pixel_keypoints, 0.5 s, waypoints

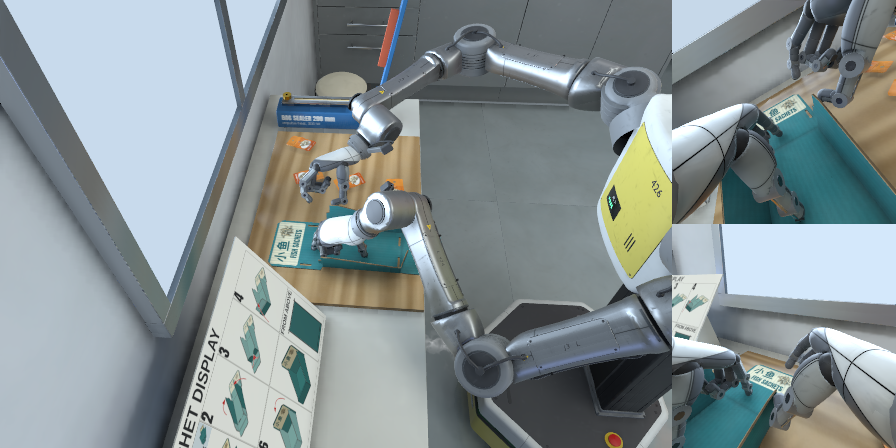R -34 -48 1148, -21 95 21, -96 -16 -25, 26, tips 15 22 122, 17 81 123, 7 47 80, -11 43 72. L 4 57 1139, 4 52 85, 99 8 -9, 72, tips 9 12 132, 17 -107 136, 7 -47 81, -11 -43 72. Base. Camera 932, -3 -65 -76

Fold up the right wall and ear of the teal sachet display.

R483426490490503484473502495t500501501i500500500m500500500r500500500 L499498504517539505485535503t501494502i500507502m500500500r500500500 B500500500
